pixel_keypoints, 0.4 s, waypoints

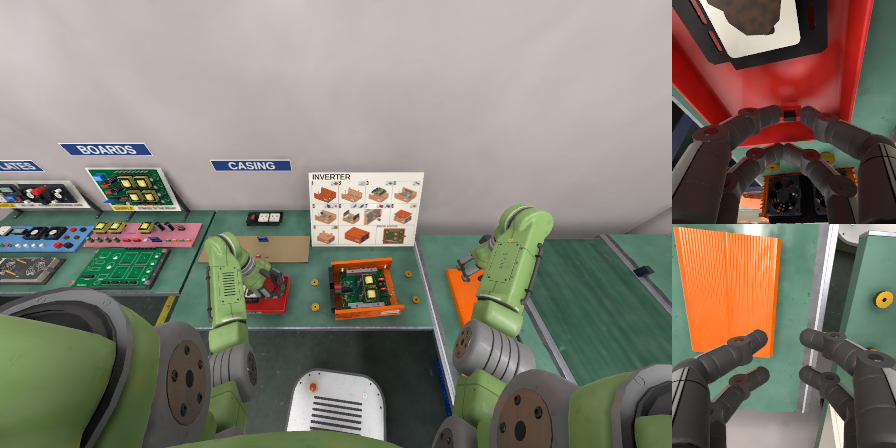R 430 155 708, 0 62 79, -100 7 -6, 26, tips 19 -21 146, 18 21 146, -18 21 146, -18 -21 146. L -202 227 771, 41 64 65, 23 -76 60, 12, tips 19 19 145, 18 -9 146, -18 -5 145, -18 4 144. Base. Head 7 52. Camera 1609, 0 -62 -79

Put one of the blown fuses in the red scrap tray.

R655542500642571500626572499t500499500i500500500m500500500r500500500 L418571501444588505439605497t500503500i500497500m500497500r500503500 B500500500
